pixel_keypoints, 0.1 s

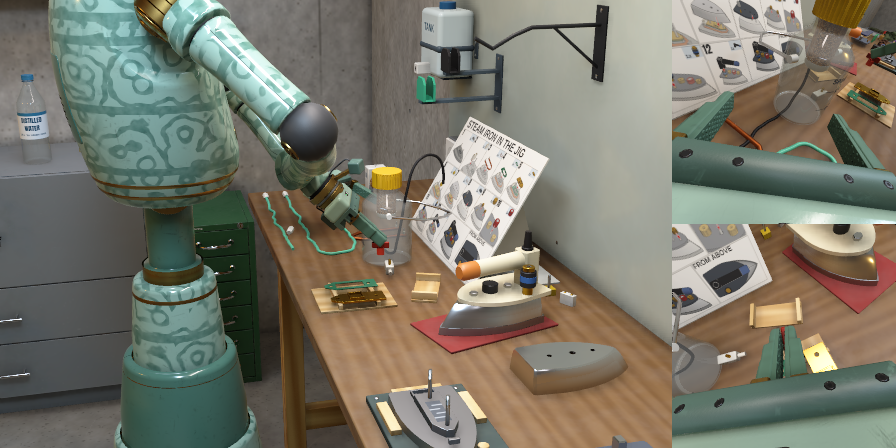R 84 27 1702, 75 64 17, -6 32 -95, 5. L 47 -46 2012, 71 45 -54, -68 23 -70, 110. Base. Camera 691, -2 -95 -32

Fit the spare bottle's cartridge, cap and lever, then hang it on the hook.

R495462515538512527540517531 L483436500
